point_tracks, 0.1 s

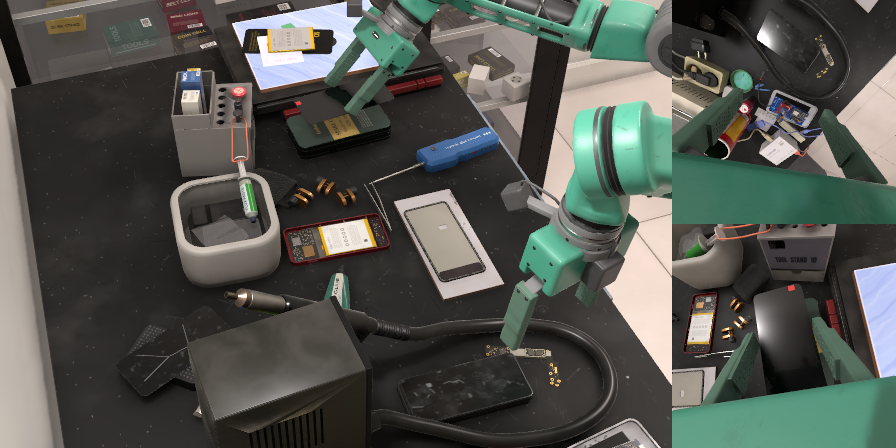R 9 -211 1533, -62 71 33, -41 -65 64, 71. L 235 99 1026, -9 68 72, 82 -36 44, 104. Base. Camera 1807, -2 -70 -71
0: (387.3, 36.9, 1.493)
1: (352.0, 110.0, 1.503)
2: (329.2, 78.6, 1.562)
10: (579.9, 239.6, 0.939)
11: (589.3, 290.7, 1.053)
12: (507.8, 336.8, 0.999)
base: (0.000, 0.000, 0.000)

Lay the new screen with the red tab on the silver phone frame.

0: (393.3, 39.5, 1.478)
1: (365.5, 116.1, 1.482)
2: (334.8, 87.7, 1.534)
